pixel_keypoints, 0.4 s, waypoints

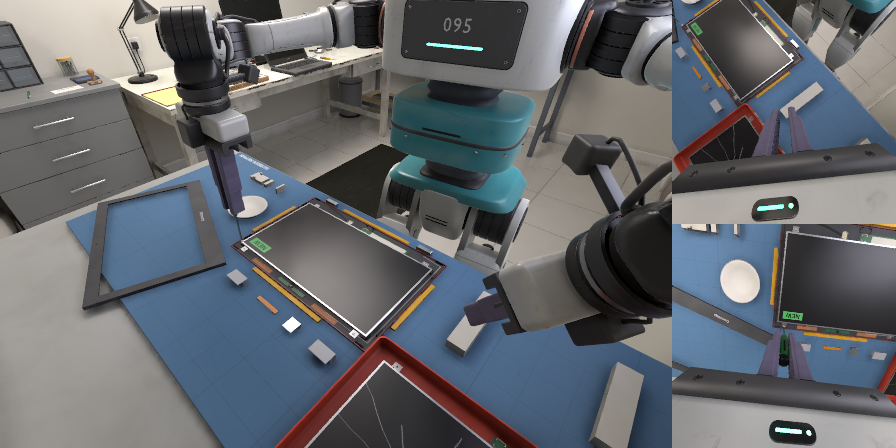R -179 -36 585, 2 79 62, 71 43 -56, 13. L 175 102 393, -12 40 91, 96 -19 21, 16. Base. Camera 443, -2 -79 -61

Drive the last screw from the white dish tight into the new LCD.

R381379517392473498403474528 L721594502661621502634634503 B500500500
